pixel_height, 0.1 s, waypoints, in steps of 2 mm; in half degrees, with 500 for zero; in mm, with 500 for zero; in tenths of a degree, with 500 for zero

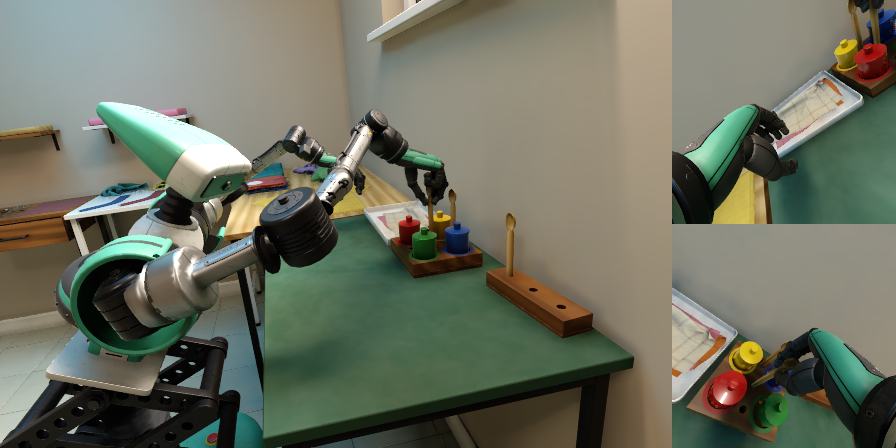R 187 258 886, 14 99 3, 98 -14 16, 3, tips 16 37 124, 24 55 125, 6 54 125, -10 43 56, -22 42 51. L 8 287 1138, 18 98 2, -98 18 -11, 41, tips 14 -19 124, 21 -75 125, 4 -75 126, -13 -75 122, -28 -77 109. Base. Camera 1189, -4 31 95, 99 11 0

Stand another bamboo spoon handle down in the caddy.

R429201463500500498497t501511496i498493497m500496499r500500500l500500500 L349192451500500500501t500500500i500500500m500501500r500501500l500501500 B500500500
